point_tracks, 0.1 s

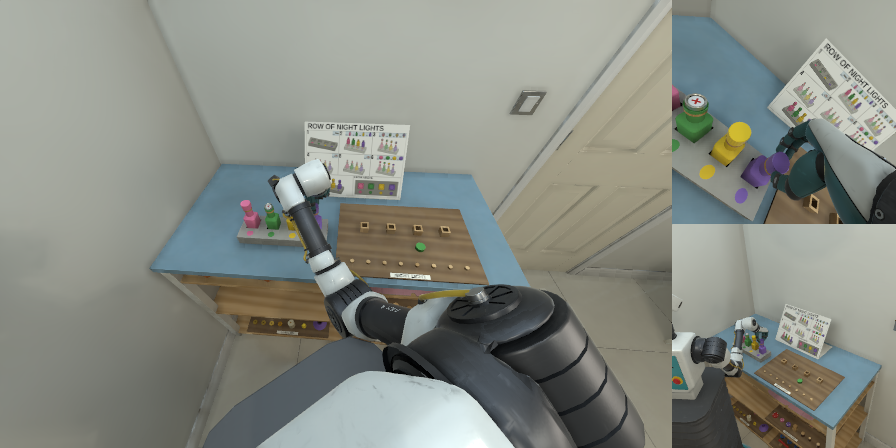R -74 -61 753, -1 66 75, -2 -75 66, 25, tips 15 26 124, 24 67 125, 5 66 124, -10 42 56, -22 41 51. Base. Head -32 49. Camera 680, 0 -65 -76
0: (310.6, 175.6, 0.662)
1: (312.7, 209.7, 0.738)
2: (313.3, 200.2, 0.768)
3: (0.015, 0.026, 0.124)
4: (0.024, 0.067, 0.125)
5: (0.005, 0.066, 0.124)
6: (-0.010, 0.042, 0.056)
7: (-0.022, 0.041, 0.051)
base: (0.000, 0.000, 0.000)
head: (-0.551, 0.854)

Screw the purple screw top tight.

0: (309.6, 175.5, 0.663)
1: (310.2, 207.6, 0.745)
2: (315.1, 202.0, 0.762)
3: (0.018, 0.044, 0.119)
4: (0.022, 0.057, 0.122)
5: (0.006, 0.060, 0.122)
7: (-0.021, 0.041, 0.052)
